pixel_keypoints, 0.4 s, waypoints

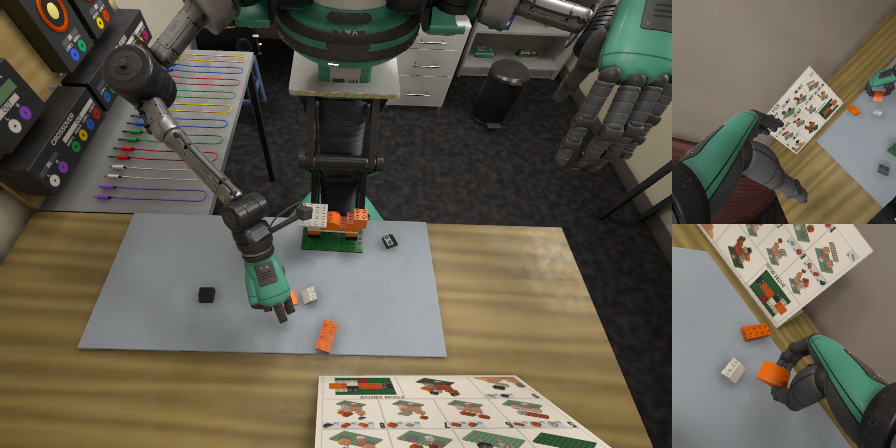R -116 162 670, -5 54 84, 36 79 -49, 26, tips 15 25 124, 24 66 125, 7 66 125, -10 41 57, -22 41 52. L 280 -124 384, -3 52 85, 28 -81 51, 96, tips 15 12 123, 21 -106 124, 4 -106 125, -13 -107 122, -28 -104 102. Base. Camera 739, 3 -53 -85

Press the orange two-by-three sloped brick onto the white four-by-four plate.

R441560502443588494451604509t502522493i499490497m499489496r500501499l500500499 L815187500 B500500500
